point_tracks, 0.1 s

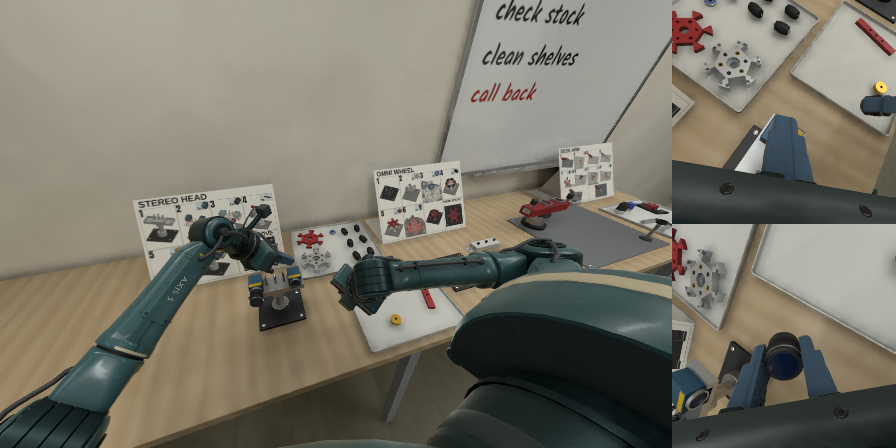R 32 182 572, -15 42 90, 77 61 -15, 30. L -124 94 582, 52 36 77, 64 43 -63, 0. Base. Camera 594, 0 -83 -56
0: (359.0, 286.4, 0.465)
1: (339.8, 287.7, 0.576)
2: (355.1, 300.6, 0.568)
10: (249.6, 245.9, 0.489)
11: (289.2, 261.1, 0.576)
12: (285.3, 257.0, 0.588)
base: (0.000, 0.000, 0.000)

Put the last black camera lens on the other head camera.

0: (347.8, 297.5, 0.454)
1: (332.0, 290.1, 0.568)
2: (339.0, 293.8, 0.570)
10: (249.6, 245.9, 0.489)
11: (289.2, 261.1, 0.576)
12: (285.3, 256.9, 0.589)
